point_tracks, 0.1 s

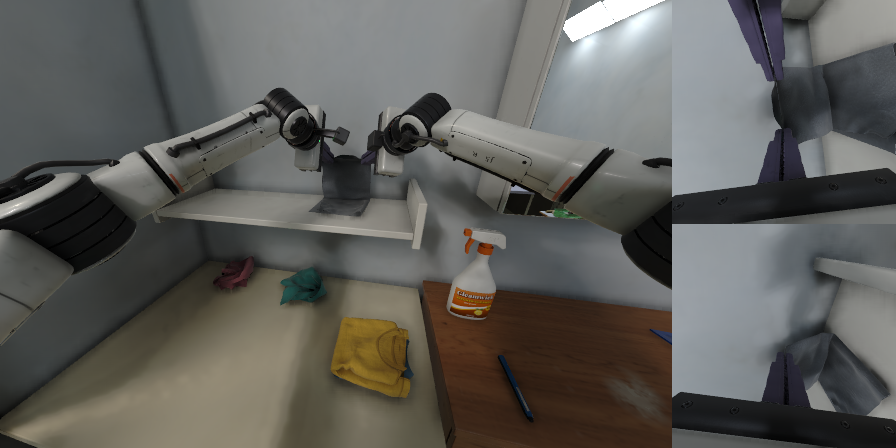R 83 -174 604, -22 -5 97, -9 100 3, 3. L -21 -184 624, 25 -1 97, -9 100 3, 2. Base. Head 6 24. Camera 1350, 0 -91 -41
0: (385.2, 145.6, 0.487)
1: (366.1, 154.4, 0.604)
2: (365.4, 162.8, 0.604)
10: (312.8, 142.2, 0.507)
11: (327.2, 161.0, 0.624)
12: (327.9, 153.0, 0.623)
base: (0.000, 0.000, 0.000)
head: (0.101, 0.421)

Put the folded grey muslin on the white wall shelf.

0: (383.8, 148.7, 0.486)
1: (365.4, 157.2, 0.604)
2: (364.6, 166.4, 0.604)
10: (311.0, 145.1, 0.507)
11: (326.1, 163.7, 0.624)
12: (326.7, 156.5, 0.623)
